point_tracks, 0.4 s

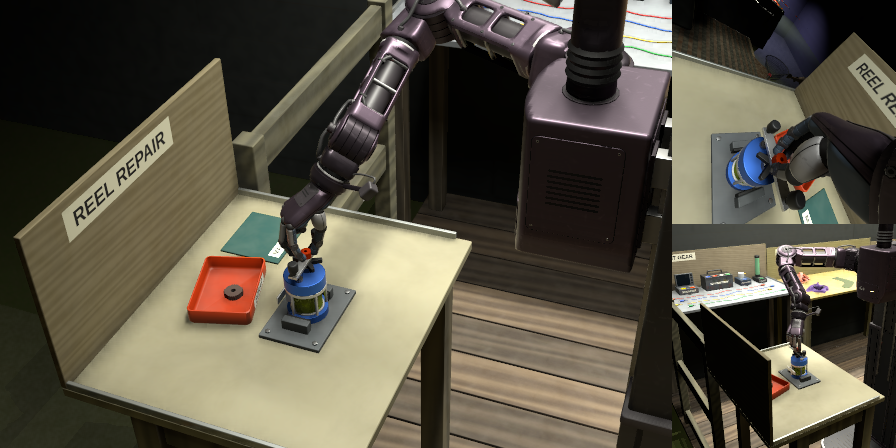R -47 44 1540, 7 80 59, -93 26 -24, 10, tips 12 28 105, 20 50 106, 5 52 106, -8 34 54, -18 33 49. Base. Camera 1075, -6 -80 -59
0: (299.1, 189.2, 1.469)
1: (314.6, 247.6, 1.544)
2: (297.1, 252.6, 1.537)
3: (0.012, 0.028, 0.105)
4: (0.020, 0.050, 0.106)
5: (0.005, 0.052, 0.106)
6: (-0.008, 0.034, 0.054)
7: (-0.018, 0.033, 0.049)
base: (0.000, 0.000, 0.000)

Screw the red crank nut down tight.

0: (298.7, 188.2, 1.470)
1: (310.2, 251.4, 1.535)
2: (299.9, 248.0, 1.545)
3: (0.014, 0.040, 0.101)
4: (0.018, 0.043, 0.103)
5: (0.005, 0.043, 0.102)
6: (-0.008, 0.034, 0.051)
7: (-0.017, 0.033, 0.046)
